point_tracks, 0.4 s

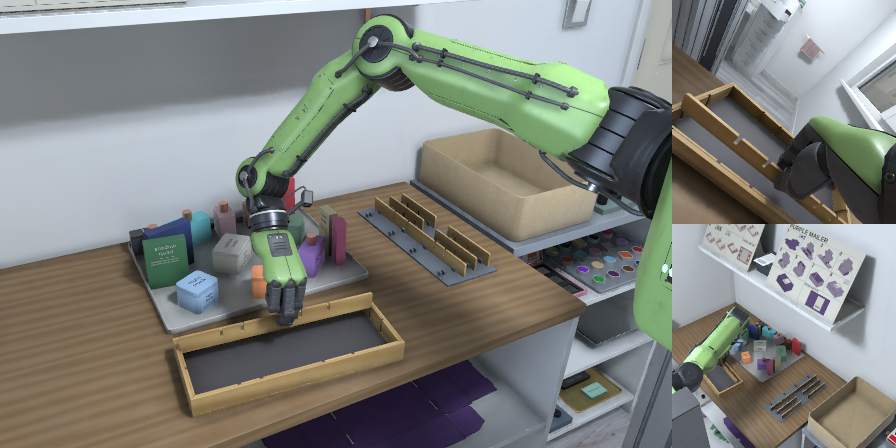R -83 147 989, -11 92 39, 42 40 -82, 0, tips 15 39 124, 21 54 126, 5 54 124, -10 40 66. Base. Camera 662, 2 -88 -48
0: (289.6, 247.2, 0.943)
1: (281.4, 310.9, 0.998)
2: (285.8, 317.4, 0.981)
3: (0.015, 0.039, 0.124)
4: (0.021, 0.054, 0.126)
5: (0.005, 0.054, 0.124)
6: (-0.010, 0.040, 0.066)
base: (0.000, 0.000, 0.000)

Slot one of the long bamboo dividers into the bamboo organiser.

0: (290.5, 258.1, 0.952)
1: (282.4, 320.7, 1.006)
2: (286.6, 327.3, 0.990)
3: (0.015, 0.045, 0.122)
4: (0.020, 0.050, 0.124)
5: (0.005, 0.051, 0.123)
